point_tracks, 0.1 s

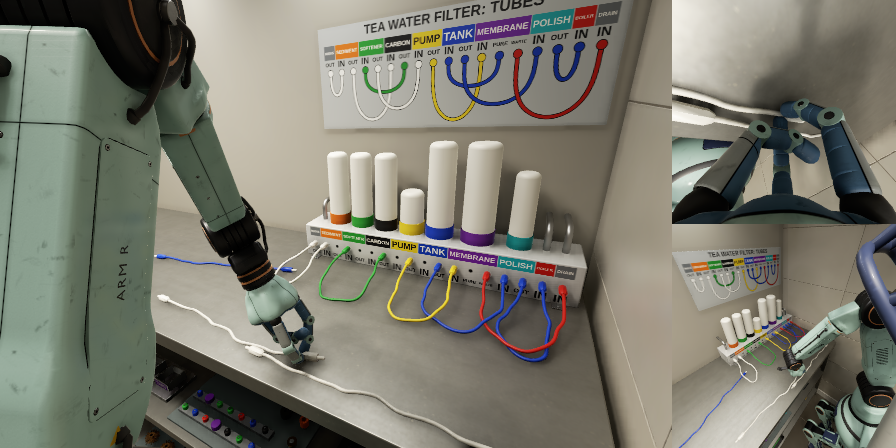R -63 229 588, 44 88 18, 83 -32 -46, 15, tips 0 29 102, 9 -1 143, -9 0 143. Base. Camera 430, -6 -93 -35
0: (267.8, 295.1, 0.567)
1: (292.1, 353.2, 0.596)
2: (307.5, 350.4, 0.580)
3: (0.000, 0.029, 0.102)
4: (0.009, -0.001, 0.143)
5: (-0.009, 0.000, 0.143)
base: (0.000, 0.000, 0.000)

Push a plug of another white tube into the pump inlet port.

0: (268.3, 289.7, 0.565)
1: (292.4, 348.1, 0.596)
2: (308.5, 345.0, 0.579)
3: (0.000, 0.029, 0.103)
4: (-0.009, -0.004, 0.132)
5: (0.010, -0.002, 0.132)
